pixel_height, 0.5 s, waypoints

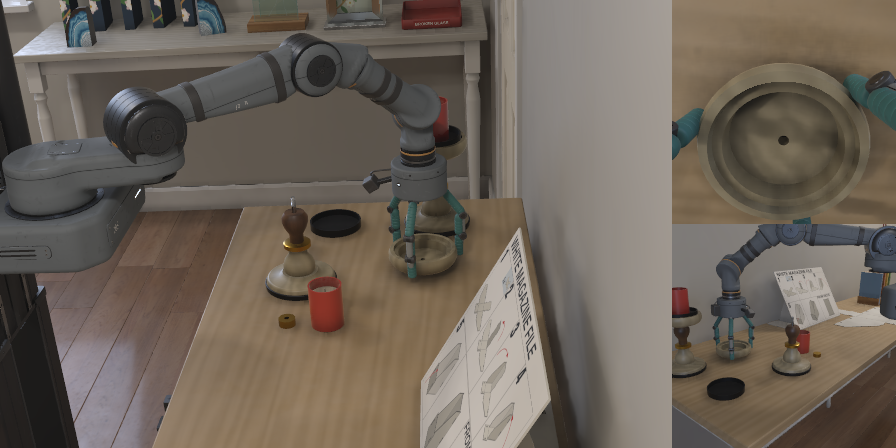R 96 914 1751, 0 100 0, -64 0 77, 123. Base. Camera 931, -3 43 90, 100 7 0

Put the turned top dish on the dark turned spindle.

R403223095501500501490 B500500500
